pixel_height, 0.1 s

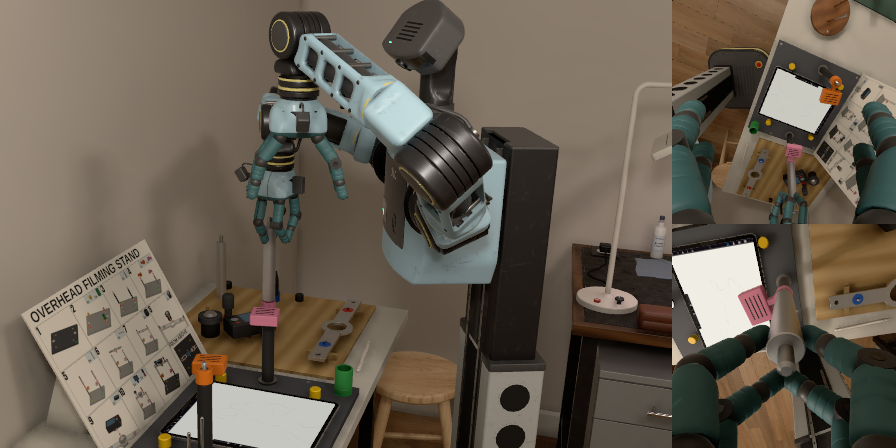R -95 489 1499, 0 100 0, 41 -1 91, 17, tips 19 -15 130, 19 18 131, -19 5 127, -19 -5 127. L -47 308 1180, 0 100 0, -99 0 -11, 112, tips 19 66 131, 19 -66 131, -19 -66 131, -19 66 131. Base. Camera 820, 1 29 96, 100 -4 0

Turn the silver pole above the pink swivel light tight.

R273236332499568500485t500528485i500459472m500472479r500528479 L296186512500500500500 B500500500
